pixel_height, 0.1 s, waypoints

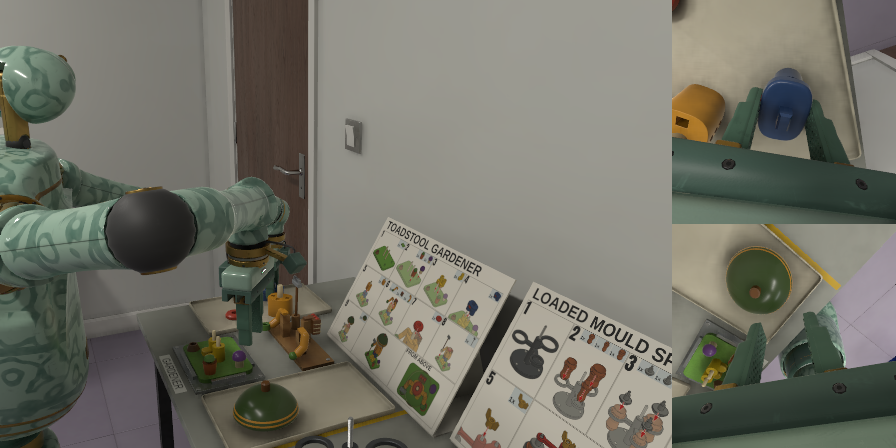R -131 458 925, 0 100 1, -23 1 -97, 37. L -153 622 1490, 1 100 -1, 12 1 99, 41. Base. Camera 654, 0 29 96, 100 -1 0

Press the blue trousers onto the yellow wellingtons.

R250330196498500500500 L266267102500512500490 B500500500
